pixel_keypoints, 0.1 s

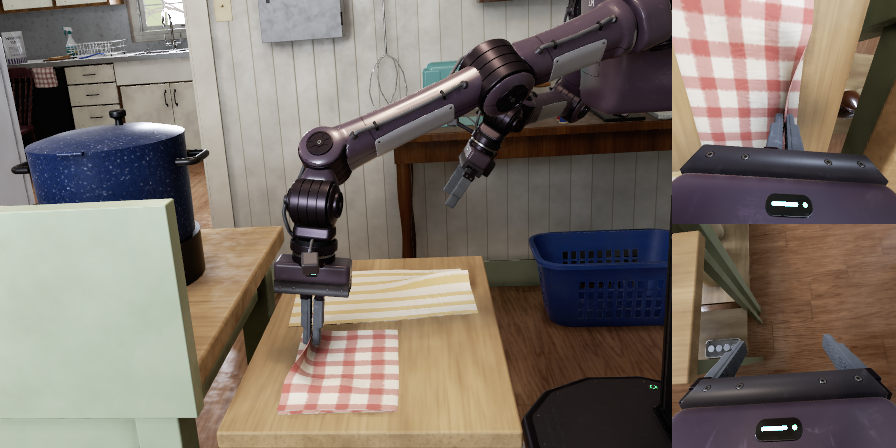R 259 -66 1622, -49 81 31, 11 -30 95, 110. L -36 169 1093, -3 96 26, -99 -6 11, 3. Camera 1224, -8 -95 -29

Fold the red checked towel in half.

R642388500 L474552499453661501492666497
